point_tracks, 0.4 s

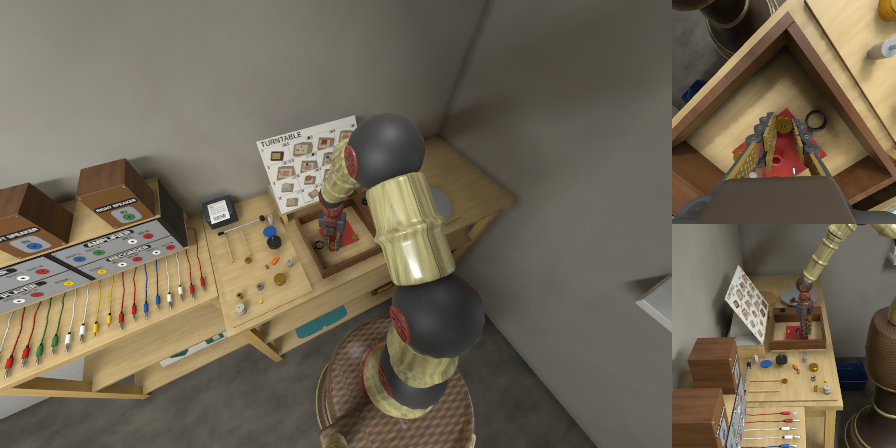R -12 77 980, 0 60 80, -98 -16 12, 25. Base. Camera 899, 0 -59 -80
0: (331.6, 224.4, 0.884)
1: (337.5, 243.0, 0.978)
2: (326.4, 241.1, 0.983)
base: (0.000, 0.000, 0.000)

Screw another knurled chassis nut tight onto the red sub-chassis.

0: (331.6, 224.5, 0.884)
1: (336.7, 243.5, 0.977)
2: (327.3, 240.9, 0.984)
